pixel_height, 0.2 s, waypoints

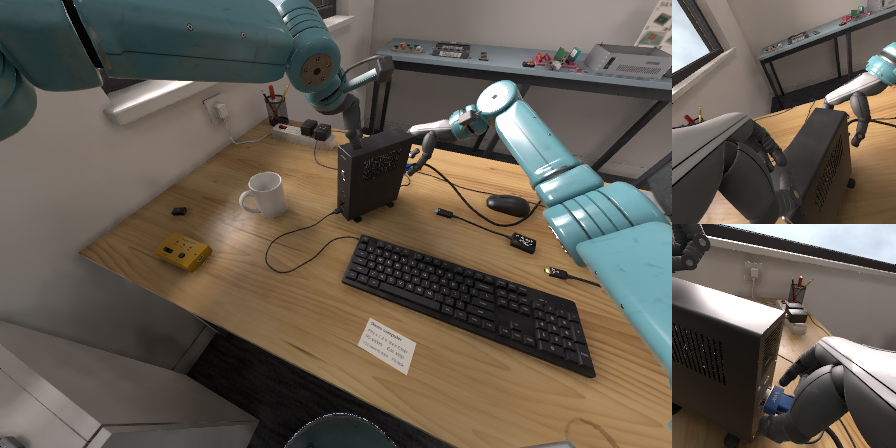R 178 343 503, -43 87 -26, -51 0 86, 27, tips 15 17 124, 15 76 126, 6 43 74. L 49 242 428, 34 94 -2, -5 0 -100, 2, tips 18 -35 106, 18 -60 107, 6 -44 74. Base. Camera 442, 0 76 66, 100 0 0

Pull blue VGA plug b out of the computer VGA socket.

R402166094500500500501t500500500i500500500m500500501 L359143201500500500501t500500500i500500500m500500500 B500500500
